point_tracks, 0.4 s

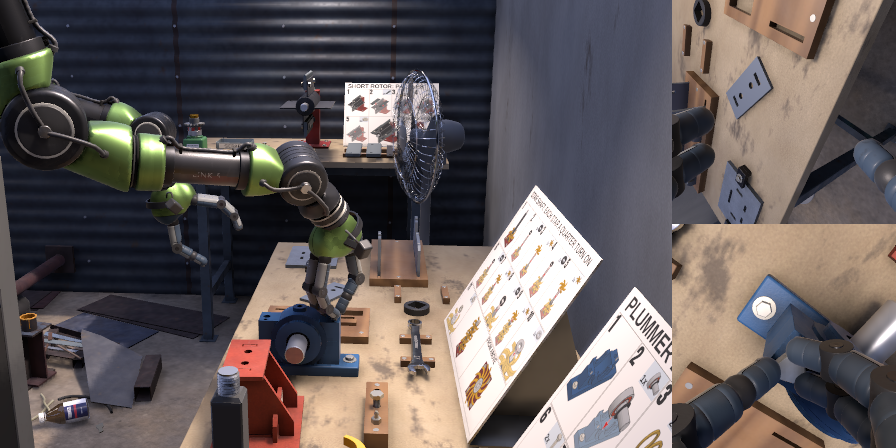R -1 130 1187, -1 96 27, -78 16 -61, 5, tips 0 -11 145, 12 10 146, -12 13 147. L -225 32 1436, 70 65 28, -69 72 5, 80, tips 0 50 145, 12 -48 146, -12 -48 146. Base. Camera 1350, 0 -96 -27
0: (335.1, 232.3, 1.155)
1: (340.6, 303.4, 1.195)
2: (328.2, 307.0, 1.180)
3: (0.000, -0.011, 0.145)
4: (0.012, 0.010, 0.146)
5: (-0.012, 0.013, 0.147)
10: (169.1, 197.9, 1.403)
11: (199.3, 258.4, 1.438)
12: (235.0, 220.6, 1.433)
13: (0.000, 0.050, 0.145)
14: (0.012, -0.048, 0.146)
15: (-0.012, -0.048, 0.146)
base: (0.000, 0.000, 0.000)

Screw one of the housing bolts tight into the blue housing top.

0: (335.0, 227.9, 1.152)
1: (339.9, 299.7, 1.190)
2: (329.9, 302.6, 1.178)
3: (0.000, -0.005, 0.143)
4: (0.012, 0.007, 0.146)
5: (-0.012, 0.005, 0.145)
10: (169.1, 198.0, 1.403)
11: (199.2, 258.5, 1.438)
12: (235.0, 220.7, 1.433)
13: (0.000, 0.049, 0.145)
